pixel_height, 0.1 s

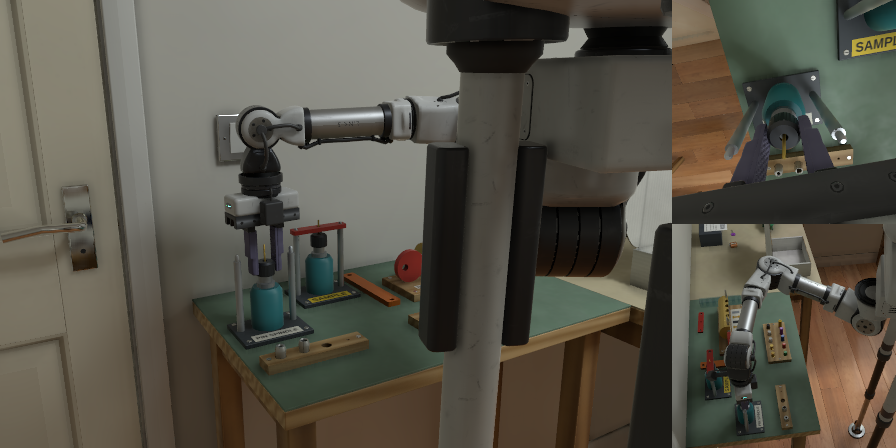R -120 306 917, 0 100 0, 85 0 53, 30. Base. Camera 420, 0 25 97, 100 1 0

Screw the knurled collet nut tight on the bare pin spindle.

R264264114500532500470 B500500500
